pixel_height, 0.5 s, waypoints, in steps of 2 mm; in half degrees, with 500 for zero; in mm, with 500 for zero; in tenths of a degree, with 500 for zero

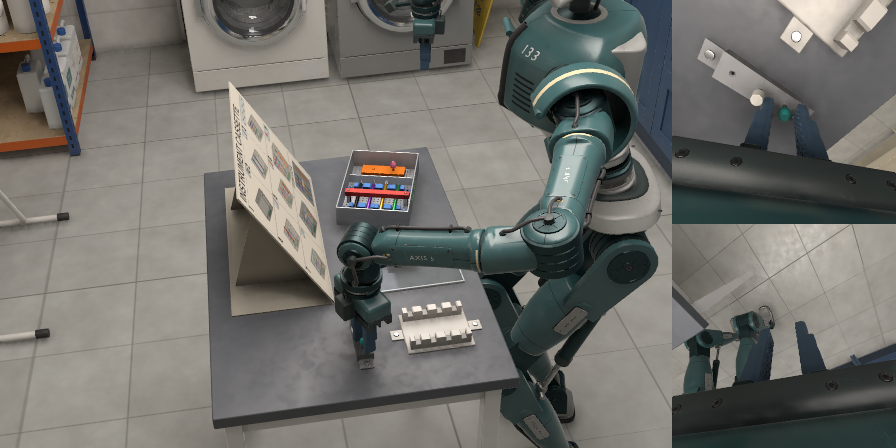R 161 1017 1970, 1 100 0, 18 0 98, 26. L -9 1115 1135, 0 100 0, 51 0 -86, 25. Base. Camera 1968, -3 60 80, 100 5 0

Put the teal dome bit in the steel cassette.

L363339427500499500475 B500500500
